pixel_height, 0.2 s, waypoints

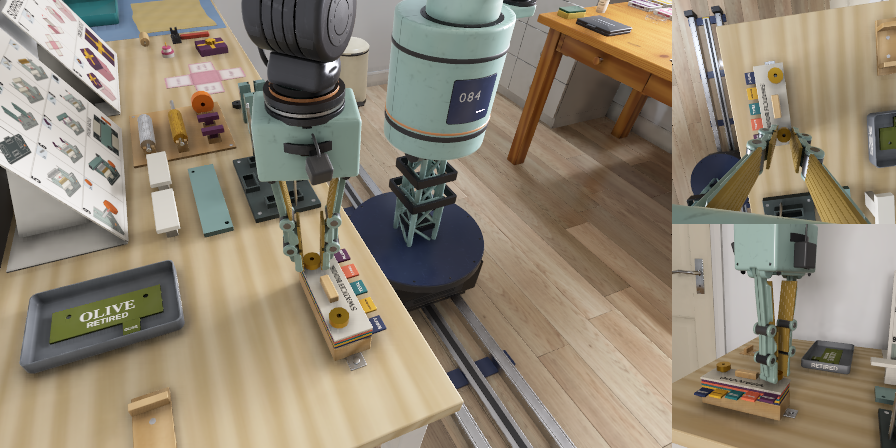R -32 468 447, 0 100 0, -99 0 -10, 25. Camera 552, 1 68 74, 100 -1 0

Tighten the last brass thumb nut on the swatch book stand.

R311251085500542500491
